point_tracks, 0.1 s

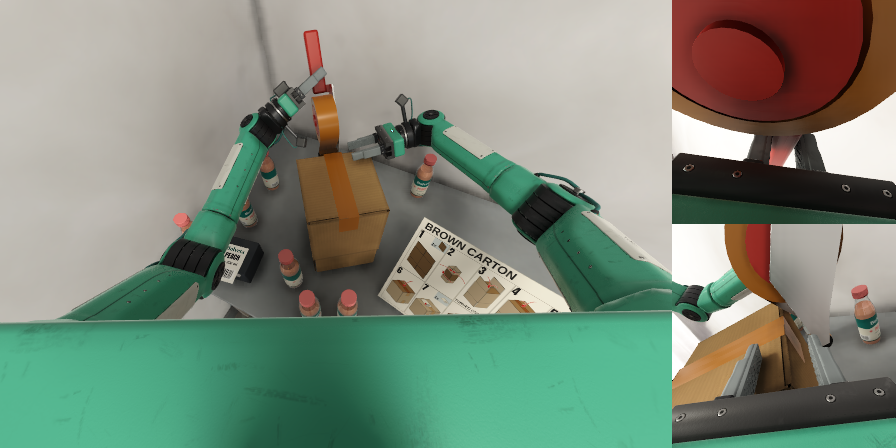R 49 -197 762, -96 27 5, -15 -65 75, 51. L -40 -365 691, 76 -64 -15, -18 -42 89, 22. Base. Head -1 59. Camera 863, 0 -51 -86
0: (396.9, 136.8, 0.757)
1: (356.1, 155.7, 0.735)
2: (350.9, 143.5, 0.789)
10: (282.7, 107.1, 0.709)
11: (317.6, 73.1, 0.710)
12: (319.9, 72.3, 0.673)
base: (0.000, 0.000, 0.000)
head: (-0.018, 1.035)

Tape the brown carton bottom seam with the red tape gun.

0: (396.2, 140.4, 0.763)
1: (355.8, 160.5, 0.746)
2: (350.9, 148.0, 0.798)
10: (282.7, 106.3, 0.710)
11: (318.0, 72.2, 0.702)
12: (319.1, 71.7, 0.685)
